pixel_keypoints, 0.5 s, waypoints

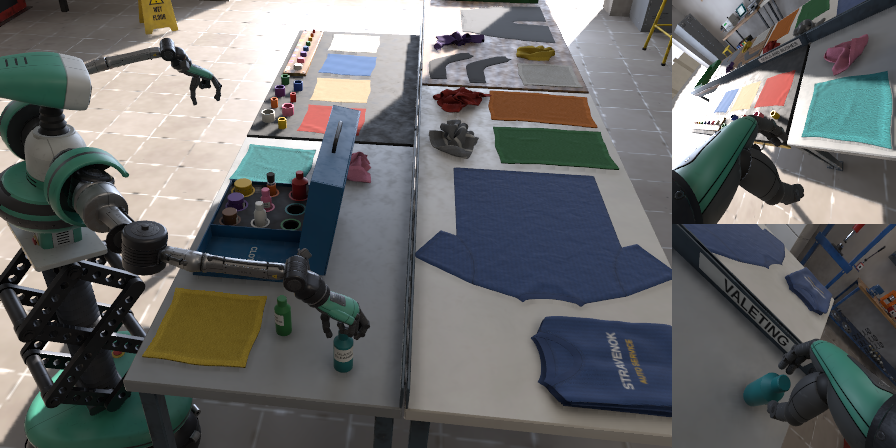R 16 255 1512, 0 81 58, 100 -2 4, 48, tips 15 16 125, 23 79 125, 6 79 125, -10 40 66, -21 39 59. L -458 -441 2268, 0 82 58, -86 30 -42, 66, tips 15 -6 125, 23 -88 126, 6 -87 126, -10 -40 66, -22 -39 59. Base. Camera 2002, 0 -81 -58

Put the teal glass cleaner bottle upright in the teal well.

R506603500494661500517659500t500509500i500492500m500491500r500500499l500500500 L366264500358316499382309501t500500500i500500500m500500500r500500500l500500500 B500500500
